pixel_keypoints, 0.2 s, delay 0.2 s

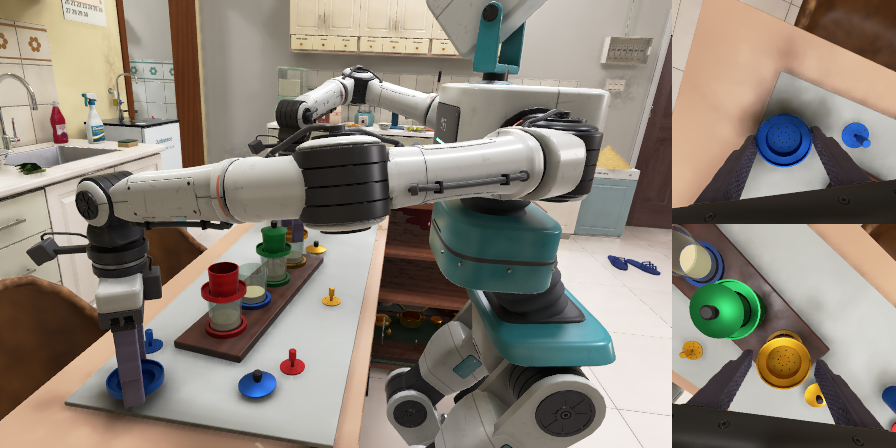R -103 12 976, -5 95 32, -37 -32 87, 87. L -283 214 593, -4 95 32, -37 -31 87, 75. Base. Camera 439, 4 -95 -32

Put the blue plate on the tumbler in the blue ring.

R458409523463491533452476512 L287546470299642470296696474 B500500500
